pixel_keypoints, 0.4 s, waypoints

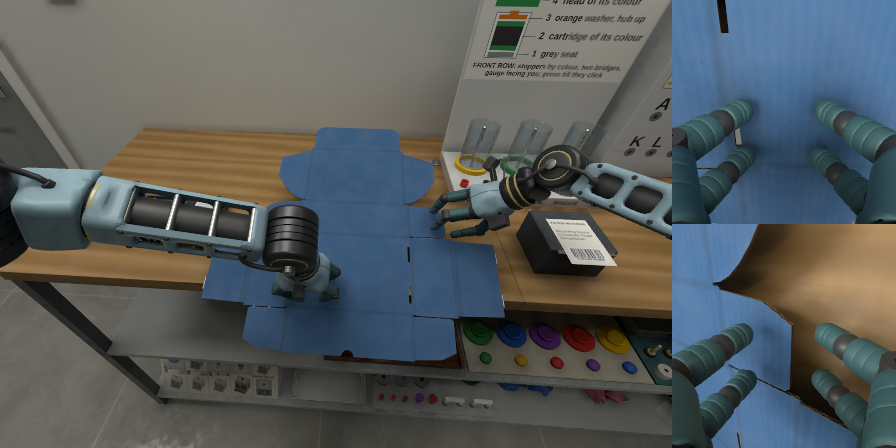R 225 -5 649, -54 33 77, 84 29 46, 40, tips 19 -28 131, 19 28 131, -19 28 131, -19 -28 131. L -50 116 589, 2 44 90, 100 5 -5, 39, tips 19 27 131, 19 -28 131, -19 -29 131, -19 27 130. Base. Camera 1350, 0 -72 -70

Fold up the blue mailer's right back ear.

R662459506596487503618501507t500500500i500501500m500501500r500499500 L465562511489594509455590509t500501500i500500500m500500501r500501501 B500500500
